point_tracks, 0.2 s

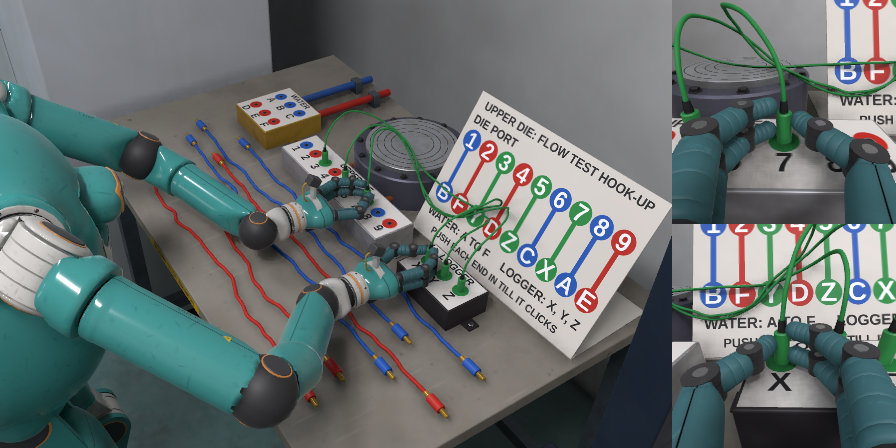R 164 56 1338, 83 -35 43, 55 51 -66, 6, tips 0 -14 145, 12 10 146, -12 9 146. L 54 -61 1471, 84 -31 43, 53 58 -62, 11, tips 0 14 144, 12 -13 146, -12 -14 146. Base. Camera 1830, 0 -77 -64
0: (371.8, 279.5, 1.286)
1: (421.3, 250.1, 1.346)
2: (430.6, 258.0, 1.329)
3: (0.000, -0.014, 0.145)
4: (0.012, 0.010, 0.146)
5: (-0.012, 0.009, 0.146)
10: (310.3, 210.9, 1.419)
11: (366.6, 196.6, 1.461)
12: (358.0, 188.0, 1.480)
13: (0.000, 0.014, 0.144)
14: (0.012, -0.013, 0.146)
15: (-0.012, -0.014, 0.146)
base: (0.000, 0.000, 0.000)

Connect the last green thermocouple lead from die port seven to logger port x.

0: (372.2, 282.1, 1.290)
1: (422.6, 254.2, 1.349)
2: (429.6, 260.2, 1.336)
3: (0.000, 0.012, 0.131)
4: (0.012, -0.011, 0.135)
5: (-0.012, -0.010, 0.137)
10: (311.4, 211.7, 1.421)
11: (367.5, 197.4, 1.464)
12: (359.1, 189.1, 1.483)
13: (0.000, 0.013, 0.144)
14: (0.012, -0.013, 0.145)
15: (-0.012, -0.013, 0.146)
